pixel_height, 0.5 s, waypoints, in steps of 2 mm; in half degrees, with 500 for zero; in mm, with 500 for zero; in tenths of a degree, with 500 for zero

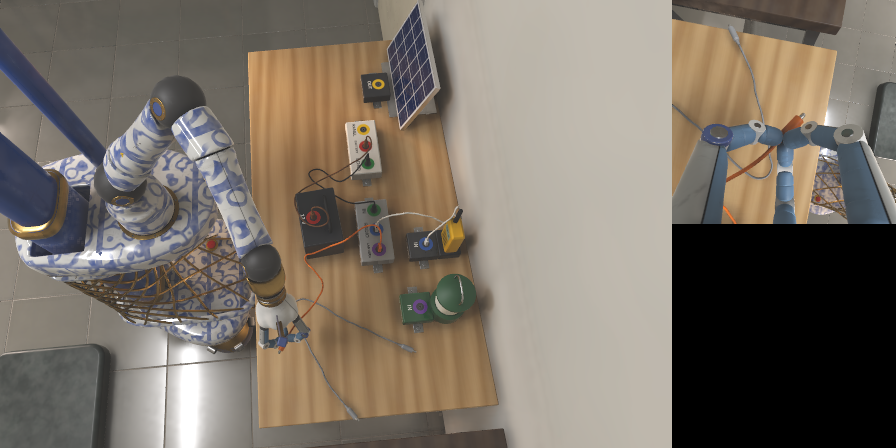R -135 1118 181, 10 90 -43, -96 20 20, 2, tips 0 -11 132, 7 4 129, -7 6 133. Base. Camera 2034, -2 93 38, 100 2 0

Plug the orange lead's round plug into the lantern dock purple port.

R329311492524515446498t500507496i495497498m510493493 B500500500
